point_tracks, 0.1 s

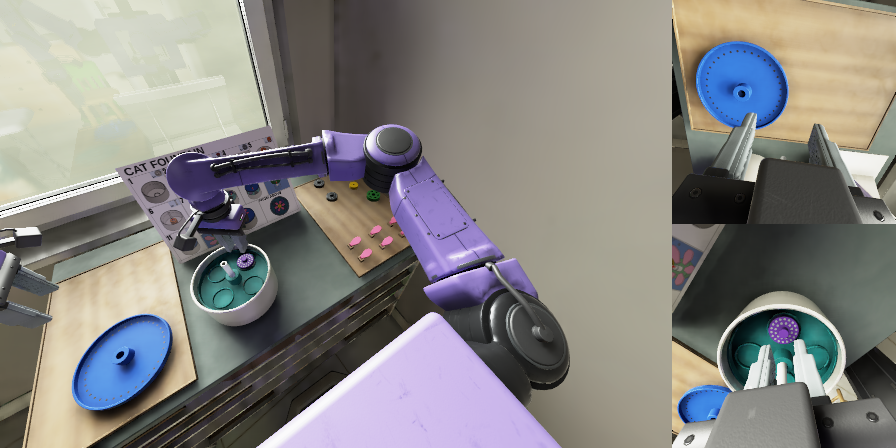R -243 52 547, 0 64 77, 100 6 -4, 23. L -550 149 417, 0 64 77, -51 -66 55, 58. Base. Head -32 50. Camera 612, 0 -64 -77
0: (215.2, 210.8, 0.454)
1: (226.7, 243.6, 0.548)
2: (244.1, 244.7, 0.546)
10: (-44.4, 272.4, 0.325)
11: (44.0, 285.7, 0.439)
12: (34.6, 321.9, 0.395)
base: (0.000, 0.000, 0.000)
head: (-0.567, 0.874)

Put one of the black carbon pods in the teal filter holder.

0: (211.2, 205.1, 0.441)
1: (223.9, 239.8, 0.535)
2: (241.6, 240.8, 0.533)
10: (-44.3, 272.4, 0.325)
11: (44.1, 285.6, 0.439)
12: (34.7, 321.8, 0.395)
head: (-0.566, 0.874)
